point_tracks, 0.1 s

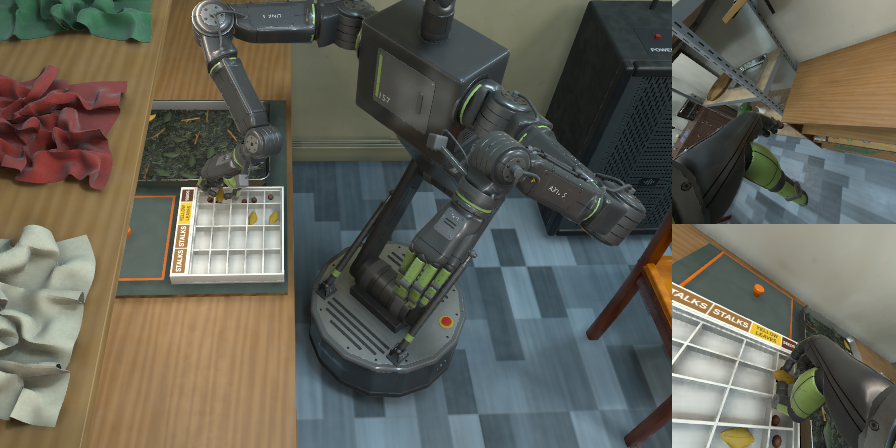R -276 -63 1567, -7 64 77, -98 -20 7, 8, tips 18 30 106, 18 62 108, 6 44 69, -10 41 61, -21 40 55. L 142 76 1050, -4 64 77, 72 -51 47, 96, tips 15 12 123, 21 -106 124, 4 -106 125, -13 -107 122, -28 -104 102. Base. Camera 1231, 5 -64 -77
0: (216.1, 160.9, 1.475)
1: (225.0, 197.7, 1.566)
2: (213.7, 195.3, 1.568)
3: (0.018, 0.030, 0.106)
4: (0.018, 0.062, 0.108)
5: (0.006, 0.044, 0.069)
6: (-0.010, 0.041, 0.061)
7: (-0.021, 0.040, 0.055)
10: (436.3, 222.4, 0.958)
11: (447.5, 251.3, 1.077)
12: (399.5, 290.7, 1.023)
13: (0.015, 0.012, 0.123)
14: (0.021, -0.106, 0.124)
15: (0.004, -0.106, 0.125)
16: (-0.013, -0.107, 0.122)
17: (-0.028, -0.104, 0.102)
base: (0.000, 0.000, 0.000)

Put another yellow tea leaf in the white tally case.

0: (230.0, 171.4, 1.465)
1: (237.8, 207.5, 1.557)
2: (227.4, 206.0, 1.558)
3: (0.018, 0.031, 0.105)
4: (0.018, 0.059, 0.107)
6: (-0.010, 0.041, 0.062)
10: (436.5, 222.6, 0.958)
11: (447.6, 251.4, 1.077)
12: (399.6, 290.8, 1.023)
